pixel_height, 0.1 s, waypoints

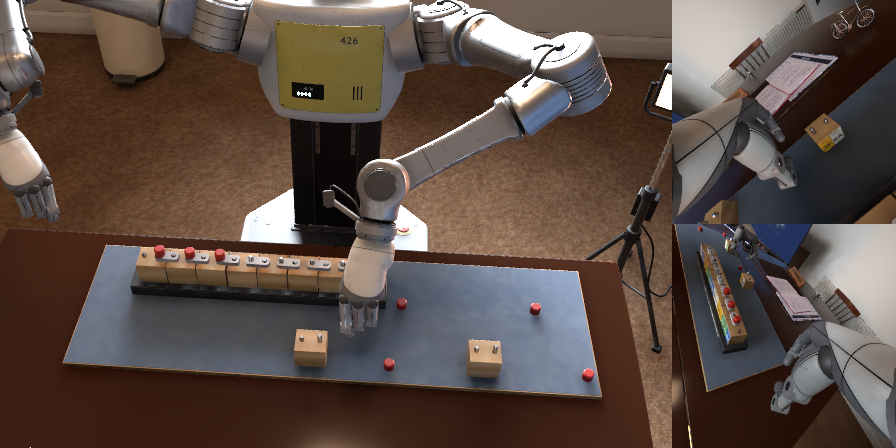R -486 935 920, 0 100 0, 59 0 -81, 16, tips 16 28 123, 17 74 124, 6 47 80, -11 43 71. L 36 1021 758, -2 100 -4, 22 5 97, 14, tips 16 -29 122, 18 -73 124, 7 -47 80, -11 -43 71. Base. Camera 1116, 0 72 69, 100 -1 0

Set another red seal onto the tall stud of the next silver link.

R045209181500500500501t500500500i500500499m500500499r500500500 L390339085500484499500t501500499i500500500m500500499r500500499 B500500500
